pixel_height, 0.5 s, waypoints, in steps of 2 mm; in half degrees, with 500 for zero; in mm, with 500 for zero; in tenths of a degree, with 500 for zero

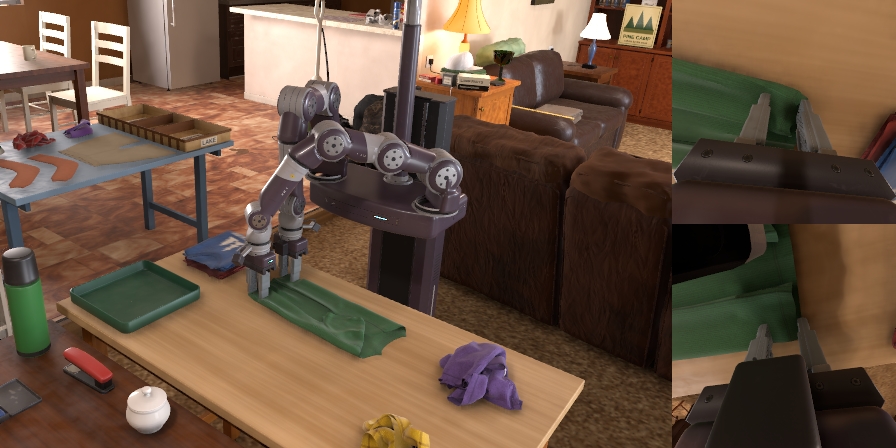R -94 894 1651, -1 100 0, -76 -1 65, 34. L -174 893 1548, 0 100 0, -76 0 65, 35. Base. Camera 1711, 2 40 91, 100 -5 0

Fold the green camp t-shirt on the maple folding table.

R288274408500500500494 L257290407500500500493
